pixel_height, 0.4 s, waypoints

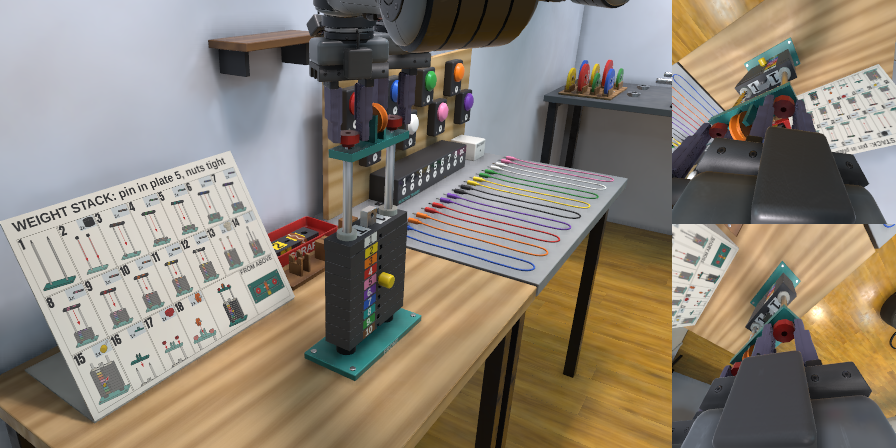R 85 206 886, 0 100 0, 95 0 30, 30. L 17 206 792, 0 100 0, -95 0 -30, 30. Base. Camera 577, 0 40 92, 100 0 0

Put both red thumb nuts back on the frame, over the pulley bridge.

R392113374500500500515 L347127375500499500515
